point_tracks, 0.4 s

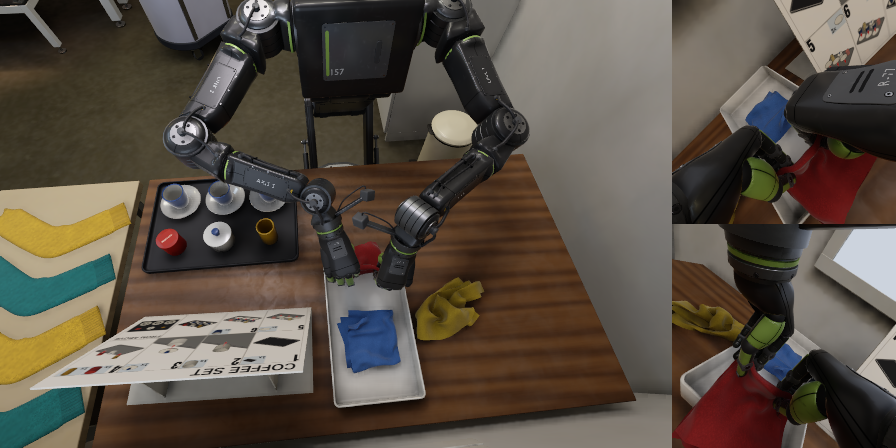R 39 121 743, 17 52 84, 28 79 -54, 0, tips 15 37 125, 23 49 125, 5 50 126, -12 47 122, -28 49 110. L 108 115 745, -6 14 99, 16 -98 15, 0, tips 17 -37 124, 23 -51 126, 4 -49 125, -12 -47 121, -28 -49 109. Base. Camera 802, 1 -44 -90
0: (344.1, 250.9, 0.642)
1: (349.8, 269.1, 0.748)
2: (352.4, 276.3, 0.737)
3: (0.015, 0.037, 0.125)
4: (0.023, 0.049, 0.125)
5: (0.005, 0.050, 0.126)
6: (-0.012, 0.047, 0.122)
7: (-0.028, 0.049, 0.110)
10: (390.7, 270.6, 0.627)
11: (379.6, 265.9, 0.747)
12: (378.4, 274.1, 0.744)
13: (0.017, -0.037, 0.124)
14: (0.023, -0.051, 0.126)
15: (0.004, -0.049, 0.125)
16: (-0.012, -0.047, 0.121)
17: (-0.028, -0.049, 0.109)
base: (0.000, 0.000, 0.000)

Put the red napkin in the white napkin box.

0: (344.7, 261.8, 0.645)
1: (350.5, 277.8, 0.751)
2: (353.0, 285.2, 0.740)
3: (0.018, 0.060, 0.115)
4: (0.020, 0.038, 0.120)
5: (0.004, 0.044, 0.123)
6: (-0.012, 0.048, 0.122)
10: (391.2, 281.1, 0.631)
11: (380.0, 275.0, 0.751)
12: (378.9, 283.1, 0.748)
13: (0.017, -0.057, 0.117)
14: (0.020, -0.038, 0.121)
15: (0.005, -0.044, 0.122)
